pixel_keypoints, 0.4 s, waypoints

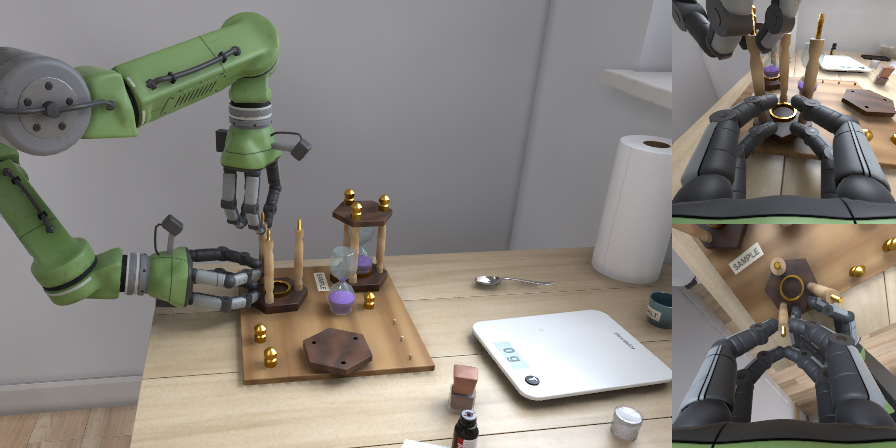R -125 -4 931, -4 91 40, -32 37 -87, 7, tips 19 -12 146, 18 11 146, -18 5 145, -18 -6 145. L -126 83 926, 94 7 32, 27 40 -88, 13, tips 18 15 146, 18 -15 146, -18 -15 146, -18 15 146. Base. Camera 506, 4 -91 -41

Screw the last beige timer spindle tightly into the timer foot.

R423377510430489502417491520t500511495i500485493m500486493r500514493 L333580506416597505413578509i500499501m500498501r500500501 B500500500
